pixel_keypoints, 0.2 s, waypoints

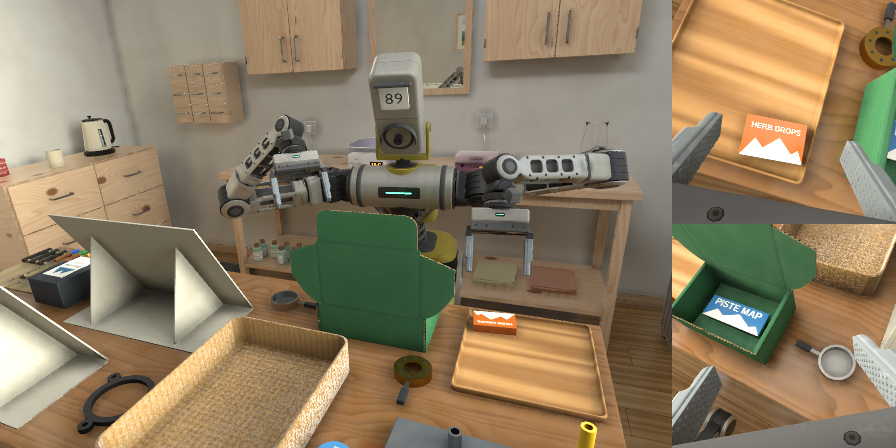R -78 -61 1077, 21 89 -40, -97 14 -20, 110. L 329 90 912, -10 98 -18, -96 -5 29, 99. Base. Camera 559, -6 -94 -35

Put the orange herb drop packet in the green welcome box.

R458399500 L660510507628592507689599508 B500500500
